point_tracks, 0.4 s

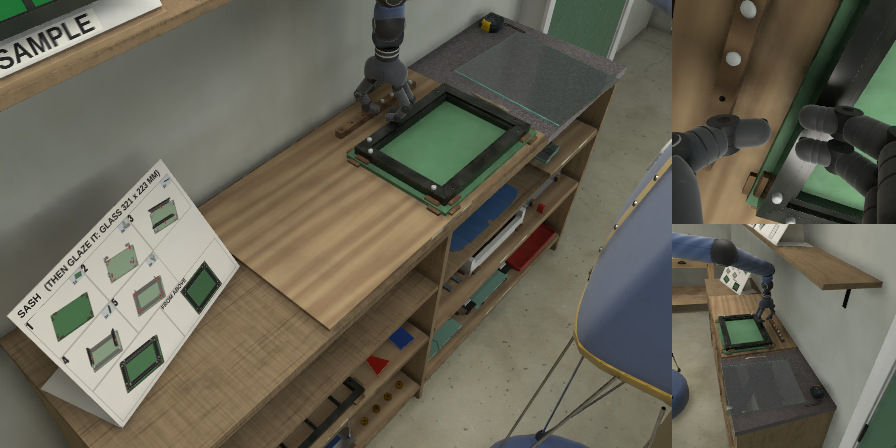R 125 -290 1733, 0 69 72, 92 28 -27, 21, tips 0 -23 159, 15 21 160, -15 21 160. Base. Camera 1124, 0 -69 -73
0: (384.5, 74.8, 1.647)
1: (375.0, 111.8, 1.739)
2: (389.6, 115.4, 1.727)
3: (0.000, -0.023, 0.159)
4: (0.015, 0.021, 0.160)
5: (-0.015, 0.021, 0.160)
base: (0.000, 0.000, 0.000)

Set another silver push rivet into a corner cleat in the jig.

0: (372.6, 66.6, 1.695)
1: (363.7, 102.7, 1.788)
2: (377.7, 106.2, 1.777)
